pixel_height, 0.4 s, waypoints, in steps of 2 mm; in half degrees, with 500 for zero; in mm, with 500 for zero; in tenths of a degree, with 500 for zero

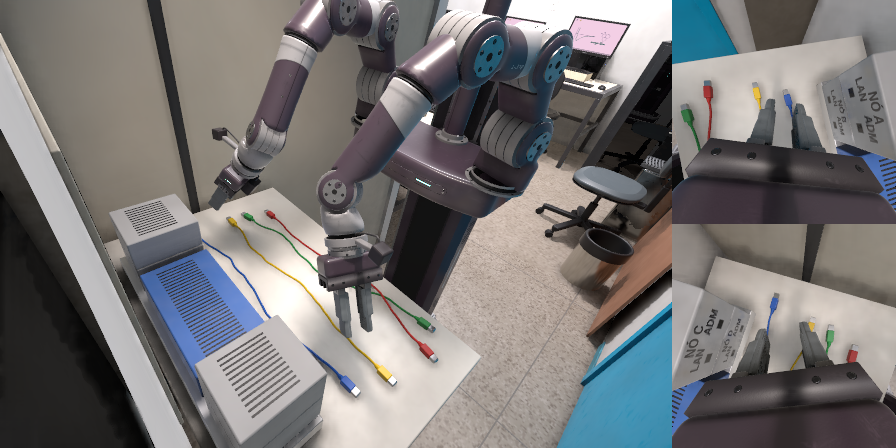R -227 454 647, -52 83 19, 34 0 94, 43. L 82 455 316, 21 82 -53, -94 1 -35, 26. Base. Camera 1377, 7 61 79, 99 -11 0

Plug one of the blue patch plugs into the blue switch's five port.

R202214436500530500500 L333345436498454499500 B500500500
